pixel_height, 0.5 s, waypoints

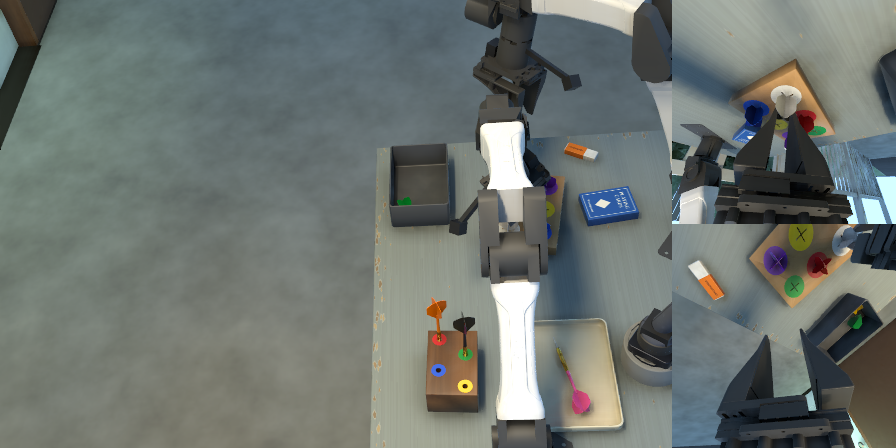R 188 1173 1252, -16 98 -12, -66 -20 -73, 40. L 139 1267 1086, 29 94 18, -53 0 85, 17. Camera 1323, -10 75 65, 99 13 0

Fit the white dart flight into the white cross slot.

L506219051500502498515
